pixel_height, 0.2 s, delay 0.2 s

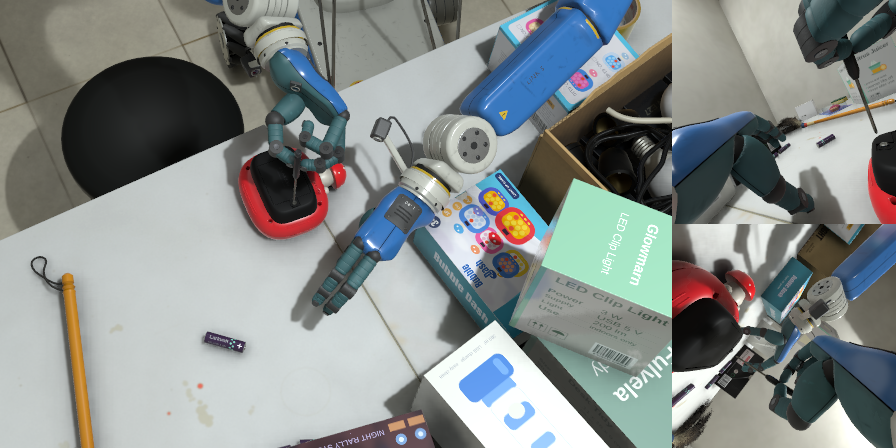R 21 1149 632, -27 14 -95, 96 1 -27, 0, tips 18 36 107, 19 54 108, 7 44 66. L 70 1239 533, -53 76 -38, 28 58 77, 85, tips 15 3 124, 21 -97 125, 4 -97 125. Base. Camera 1289, 5 90 44, 100 -6 0

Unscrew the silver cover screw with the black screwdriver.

R298171132t499504498i501495497m500500500 L335278050 B500500500
